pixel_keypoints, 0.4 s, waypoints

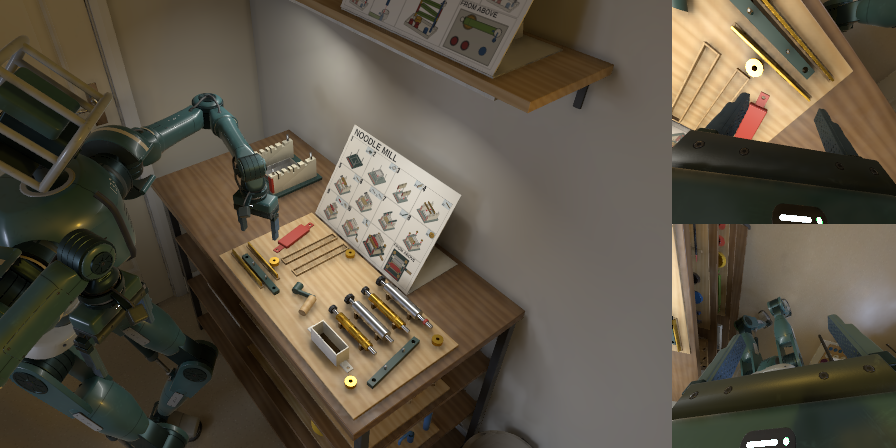R -360 201 900, 0 75 66, -39 60 -69, 110. L -209 18 1445, 0 76 66, -92 -26 30, 87. Base. Camera 1854, 0 -76 -65

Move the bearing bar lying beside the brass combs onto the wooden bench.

R269604500 L418499468411534481432567458 B500500500
